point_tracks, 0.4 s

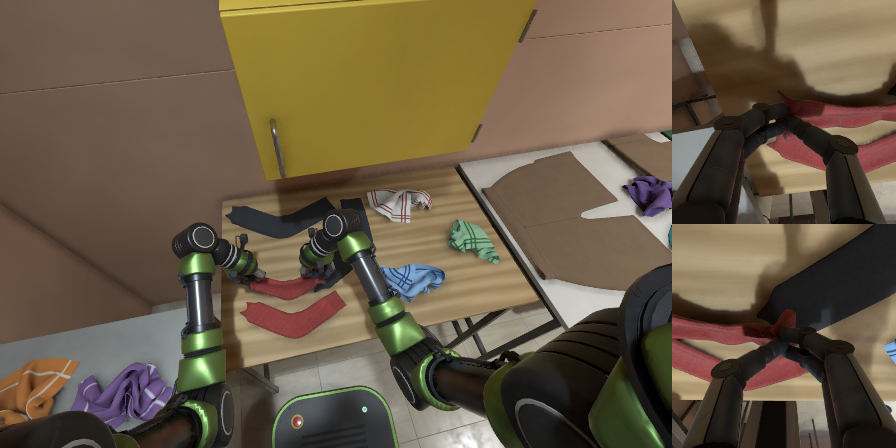R -52 147 848, -1 57 82, 95 -25 18, 0, tips 0 -5 142, 12 5 144, -12 4 144. L -249 160 840, -1 51 86, 100 8 -3, 0, tips 0 6 142, 12 -4 144, -12 -5 144. Base. Head -9 54. Camera 1622, 0 -58 -82
0: (315.4, 253.1, 0.749)
1: (314.2, 274.1, 0.846)
2: (320.7, 272.2, 0.849)
3: (0.000, -0.005, 0.142)
4: (0.012, 0.005, 0.144)
5: (-0.012, 0.004, 0.144)
10: (237.8, 261.8, 0.736)
11: (252.6, 278.3, 0.839)
12: (245.8, 277.7, 0.840)
13: (0.000, 0.006, 0.142)
14: (0.012, -0.004, 0.144)
15: (-0.012, -0.005, 0.144)
base: (0.000, 0.000, 0.000)
head: (-0.152, 0.951)

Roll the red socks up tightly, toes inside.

0: (319.0, 266.8, 0.723)
1: (317.4, 287.0, 0.820)
2: (324.1, 284.9, 0.823)
3: (0.000, 0.019, 0.127)
4: (0.012, -0.014, 0.133)
5: (-0.012, -0.015, 0.133)
10: (239.3, 277.5, 0.708)
11: (254.4, 292.6, 0.811)
12: (247.4, 292.0, 0.811)
13: (0.000, -0.018, 0.126)
14: (0.012, 0.014, 0.133)
15: (-0.012, 0.014, 0.133)
head: (-0.152, 0.949)
